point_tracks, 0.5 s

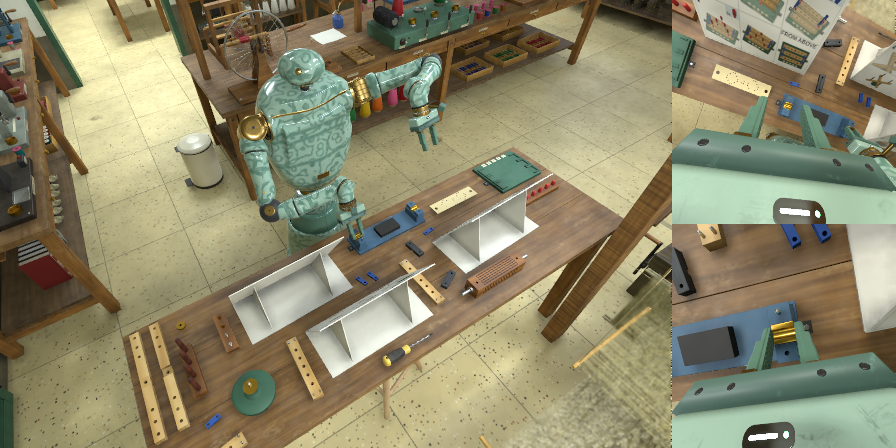R 87 42 1582, 29 87 40, -85 42 -31, 30. L 357 -300 1479, 33 85 40, -77 49 -41, 46. Base. Camera 1279, -6 -67 -74
0: (348.3, 207.1, 1.535)
1: (361.5, 230.7, 1.590)
2: (351.2, 236.0, 1.575)
10: (421.4, 113.2, 1.431)
11: (423.3, 147.3, 1.466)
12: (434.9, 140.2, 1.492)
base: (0.000, 0.000, 0.000)

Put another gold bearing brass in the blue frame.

0: (348.2, 208.6, 1.543)
1: (360.6, 232.6, 1.596)
2: (352.2, 236.9, 1.583)
10: (421.4, 113.2, 1.431)
11: (423.3, 147.3, 1.466)
12: (434.9, 140.3, 1.492)
